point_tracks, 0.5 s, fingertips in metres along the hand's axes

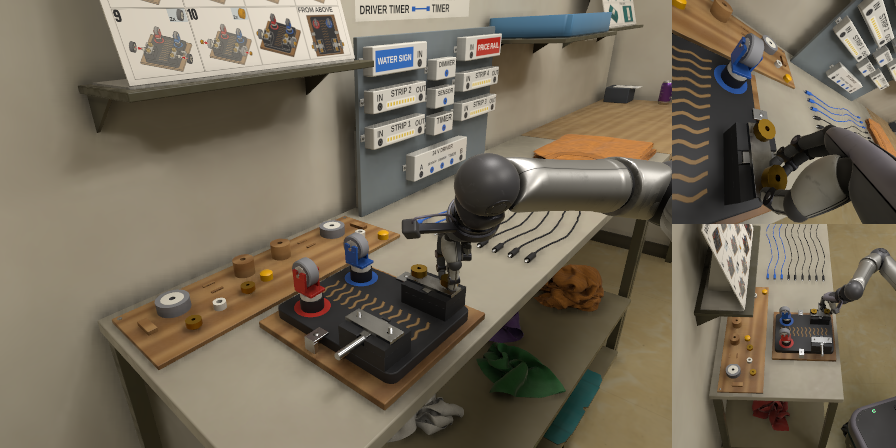R 167 80 663, 4 92 39, 4 -39 92, 18, tips 11 23 104, 20 54 105, 5 54 105, -9 36 47. Base. Camera 426, -5 -91 -40
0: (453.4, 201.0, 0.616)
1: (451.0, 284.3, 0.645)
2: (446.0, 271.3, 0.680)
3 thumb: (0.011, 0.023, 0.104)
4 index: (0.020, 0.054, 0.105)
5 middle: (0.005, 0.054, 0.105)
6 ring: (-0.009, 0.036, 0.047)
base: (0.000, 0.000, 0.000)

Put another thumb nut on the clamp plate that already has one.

0: (452.9, 201.1, 0.615)
1: (449.9, 281.6, 0.651)
2: (447.5, 273.7, 0.672)
3 thumb: (0.015, 0.032, 0.102)
4 index: (0.019, 0.049, 0.104)
5 middle: (0.005, 0.048, 0.103)
